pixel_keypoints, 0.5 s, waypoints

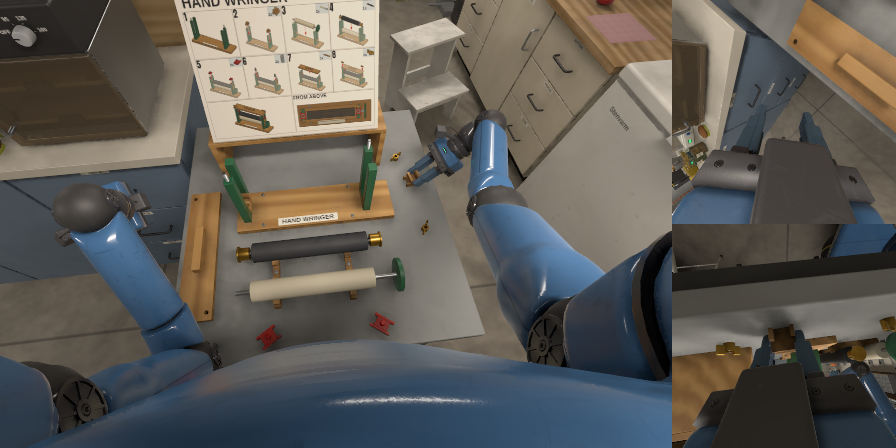R 231 -137 877, -69 49 54, 25 85 -45, 31. L -436 -30 671, -27 -3 96, 39 91 13, 49. Base. Head -7 62. Camera 730, 0 -47 -88

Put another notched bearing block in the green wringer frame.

R632338361586376371592394373 L281478502 B500500500
